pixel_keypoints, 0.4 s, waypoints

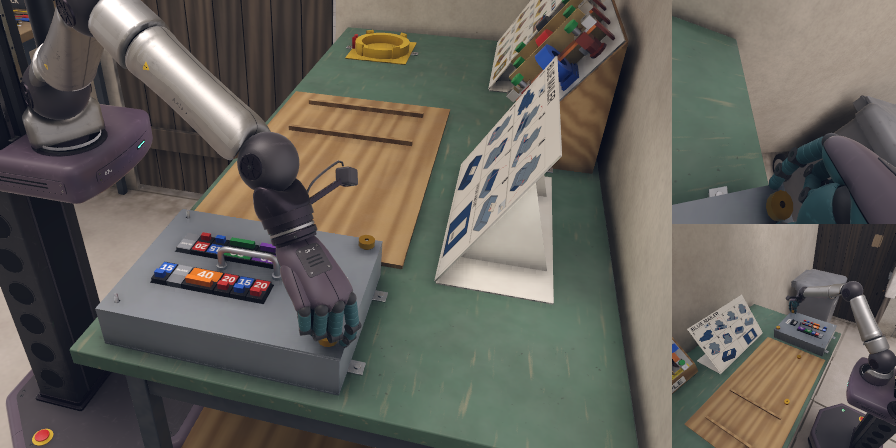R -9 143 822, -1 82 57, 56 47 -68, 13, tips 4 27 125, 26 65 126, 7 45 70, -10 41 62, -22 41 56. Base. Camera 672, 1 -83 -56

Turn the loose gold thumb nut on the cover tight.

R493554500488654495496668505t510519498i496480495m500500500r500500500l500500500 B500500500
